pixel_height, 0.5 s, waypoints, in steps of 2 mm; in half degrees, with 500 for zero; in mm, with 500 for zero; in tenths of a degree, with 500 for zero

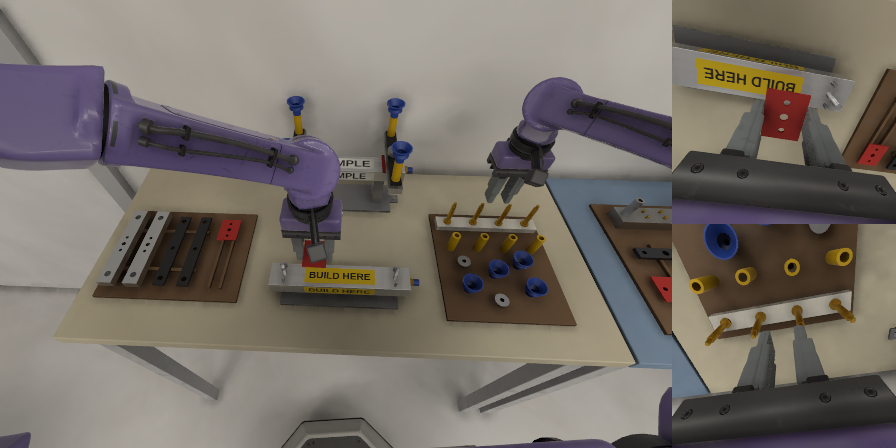R 346 494 457, 0 100 0, -100 0 4, 24. L -40 497 317, -1 100 0, -100 -1 4, 43. Base. Camera 1464, 0 79 61, 100 0 0

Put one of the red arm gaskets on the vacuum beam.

R498194485 L394257482500500499490 B500500500
